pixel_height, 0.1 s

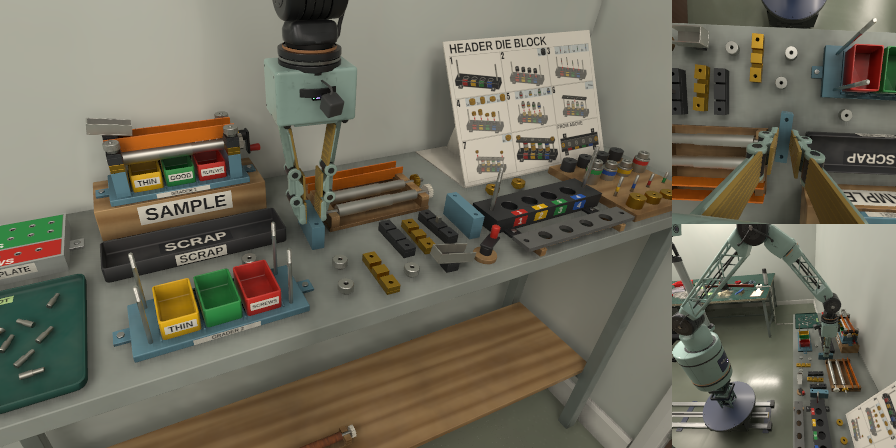R -31 413 669, 0 100 0, -95 0 -33, 21. Base. Camera 472, 2 56 83, 100 -3 0

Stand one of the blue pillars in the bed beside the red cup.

R309202066500500500491 B500500500
